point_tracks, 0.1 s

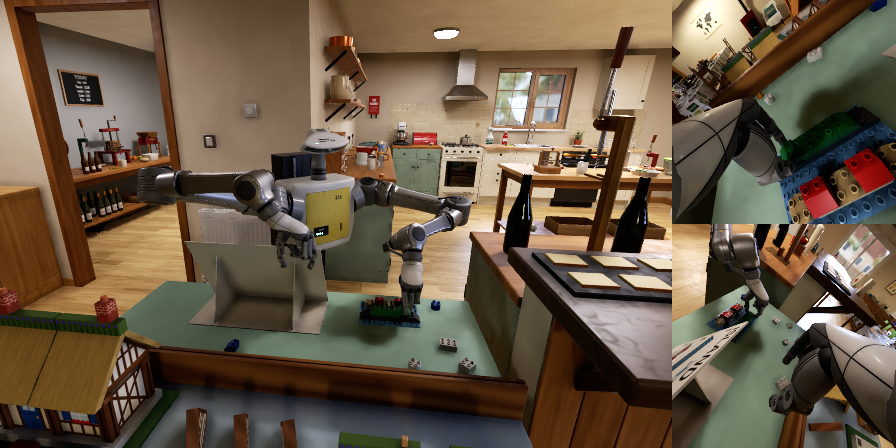R -103 105 920, -2 95 31, 99 6 -12, 35, tips 13 16 134, 16 86 135, 6 47 80, -11 43 71. L 220 267 1096, -1 95 30, 12 -30 95, 14, tips 15 -30 134, 17 -70 135, 7 -49 68, -11 -47 60. Base. Camera 637, 0 -95 -30
0: (295.6, 219.3, 0.882)
1: (286.3, 261.5, 0.923)
2: (306.3, 263.0, 0.916)
3: (0.013, 0.016, 0.134)
4: (0.016, 0.086, 0.135)
5: (0.006, 0.047, 0.080)
6: (-0.011, 0.043, 0.071)
10: (407.1, 272.7, 1.060)
11: (403.9, 304.3, 1.112)
12: (404.7, 309.9, 1.080)
13: (0.015, -0.030, 0.134)
14: (0.017, -0.070, 0.135)
15: (0.007, -0.049, 0.068)
16: (-0.011, -0.047, 0.060)
base: (0.000, 0.000, 0.000)

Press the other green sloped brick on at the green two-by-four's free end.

0: (295.6, 219.2, 0.882)
1: (286.3, 261.4, 0.923)
2: (306.4, 262.9, 0.917)
5: (0.007, 0.047, 0.079)
6: (-0.011, 0.044, 0.071)
10: (407.5, 273.7, 1.057)
11: (404.4, 306.4, 1.103)
12: (404.9, 309.8, 1.084)
13: (0.020, -0.070, 0.115)
14: (0.025, -0.027, 0.113)
15: (0.007, -0.048, 0.068)
16: (-0.011, -0.046, 0.060)
